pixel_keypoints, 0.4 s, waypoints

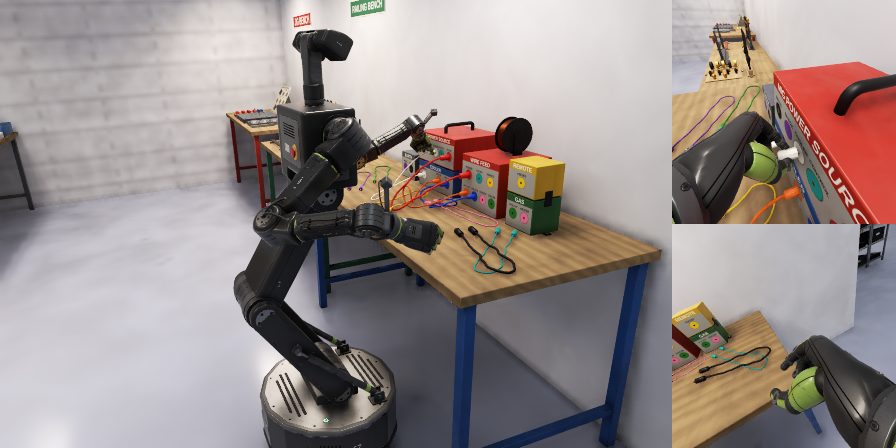R 240 35 1282, 32 26 91, 93 9 -35, 19, tips 15 24 124, 15 71 125, 7 43 74, -10 40 66, -22 39 60. L 427 -326 2197, 62 65 44, 30 32 -90, 2, tips 12 -36 123, 15 -60 125, 7 -45 63, -10 -43 56, -22 -42 51. Base. Camera 1457, -5 -94 -34

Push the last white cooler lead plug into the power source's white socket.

R583501500582518501599520499t500500500i500500500m500500500r500501499l500500500 L581362498595391500594391495t508469485i507534482m500500500r500500500l500500500 B500500500
